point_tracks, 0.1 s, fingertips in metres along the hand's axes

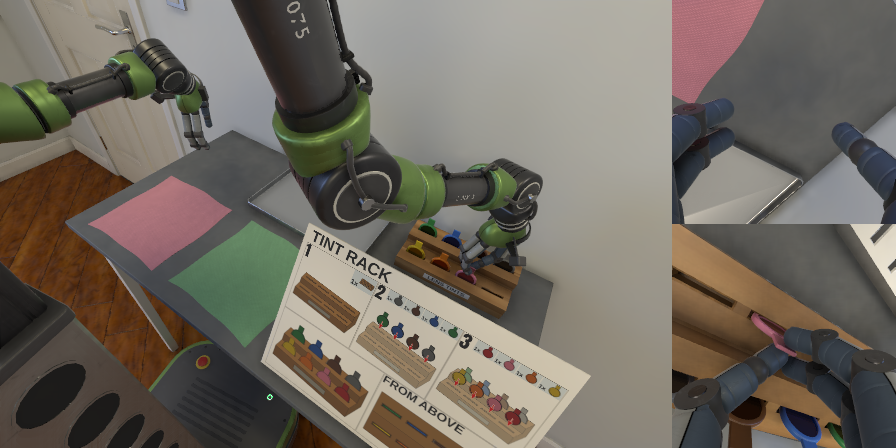R 300 92 742, -28 67 69, -96 -11 -28, 0, tips 0 -6 145, 12 9 146, -12 5 146. L -343 -238 878, 0 57 82, -1 -82 57, 69, tips 0 44 146, 12 -43 147, -12 -43 147. Base. Camera 661, 7 -69 -72
0: (504.3, 229.0, 0.659)
1: (474.3, 265.0, 0.745)
2: (466.7, 264.3, 0.739)
3 thumb: (0.000, -0.006, 0.145)
4 index: (0.012, 0.009, 0.146)
5 middle: (-0.012, 0.005, 0.146)
10: (187.1, 91.3, 0.780)
11: (207.3, 121.1, 0.904)
12: (200.2, 144.0, 0.853)
13 thumb: (0.000, 0.044, 0.146)
14 index: (0.012, -0.043, 0.147)
15 middle: (-0.012, -0.043, 0.147)
base: (0.000, 0.000, 0.000)

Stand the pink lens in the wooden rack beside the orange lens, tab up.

0: (504.2, 229.0, 0.659)
1: (475.1, 265.1, 0.746)
2: (465.8, 264.3, 0.739)
3 thumb: (0.000, -0.014, 0.145)
4 index: (0.012, 0.016, 0.146)
5 middle: (-0.012, 0.012, 0.146)
10: (187.2, 91.3, 0.780)
11: (207.4, 121.1, 0.904)
12: (200.3, 144.0, 0.853)
